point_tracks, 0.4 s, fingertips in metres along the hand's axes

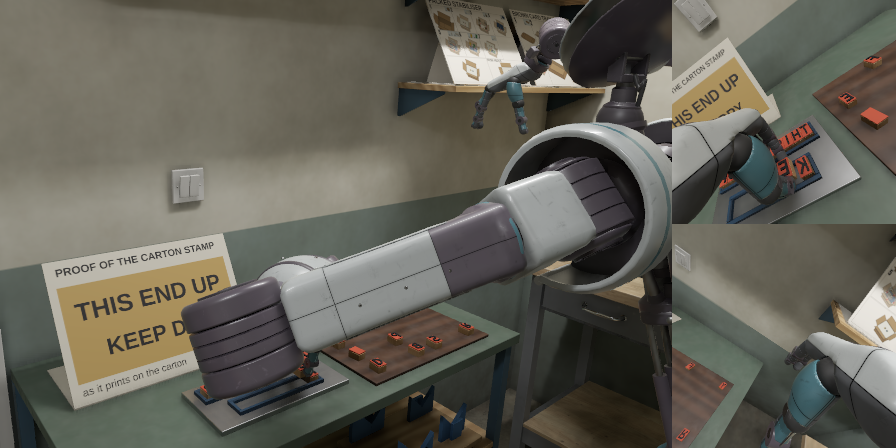R 437 -264 1544, -4 96 26, -66 -23 71, 119, tips 21 -14 152, 30 130 154, 6 130 155. L -76 298 1243, -5 96 26, 67 22 -71, 16, tips 21 -33 153, 23 -82 155, 9 -56 79. Base. Camera 1500, 4 -96 -26
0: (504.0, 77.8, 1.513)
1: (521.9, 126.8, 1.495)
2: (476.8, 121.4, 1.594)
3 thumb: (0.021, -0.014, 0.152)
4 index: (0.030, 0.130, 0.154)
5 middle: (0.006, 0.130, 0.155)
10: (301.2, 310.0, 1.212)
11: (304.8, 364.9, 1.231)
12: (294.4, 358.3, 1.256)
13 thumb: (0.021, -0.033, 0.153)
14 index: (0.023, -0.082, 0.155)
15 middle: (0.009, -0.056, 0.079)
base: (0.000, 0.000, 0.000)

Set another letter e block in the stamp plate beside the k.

10: (302.0, 317.4, 1.217)
11: (303.3, 370.5, 1.241)
12: (297.3, 366.7, 1.256)
13 thumb: (0.022, -0.044, 0.150)
14 index: (0.024, -0.072, 0.152)
